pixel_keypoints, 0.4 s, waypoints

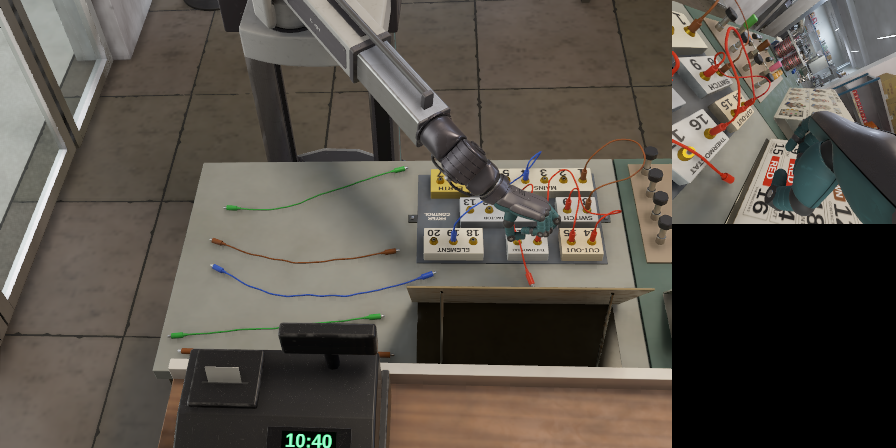R 399 32 1704, 22 86 46, 97 -13 -22, 12, tips 17 26 104, 17 70 105, 6 36 86, -8 32 78, -19 33 71. Base. Camera 1484, -9 -64 -76

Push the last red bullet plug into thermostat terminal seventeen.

R689485537688567525700563530t500500500i500500500m500500500r500500500l500500500 B500500500
